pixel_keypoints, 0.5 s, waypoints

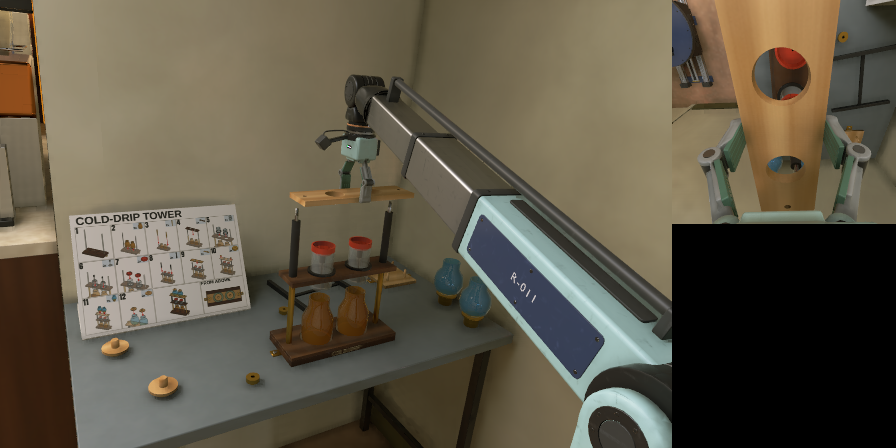R 42 -69 1106, -8 95 31, -50 -31 80, 75. Camera 1433, 9 -95 -32

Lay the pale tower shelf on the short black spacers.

R515383512520466516501452507
